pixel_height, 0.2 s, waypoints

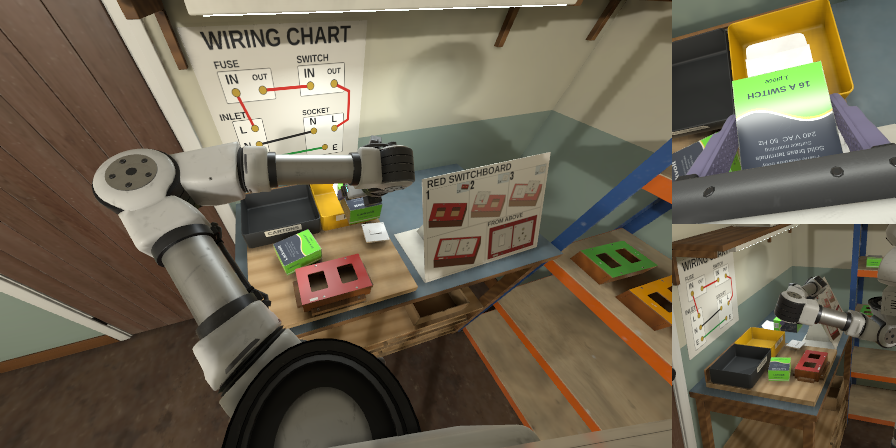R 58 391 472, -19 76 62, 96 0 29, 87. Base. Camera 599, 0 74 67, 100 0 0

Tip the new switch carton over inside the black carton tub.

R367192209499501499494
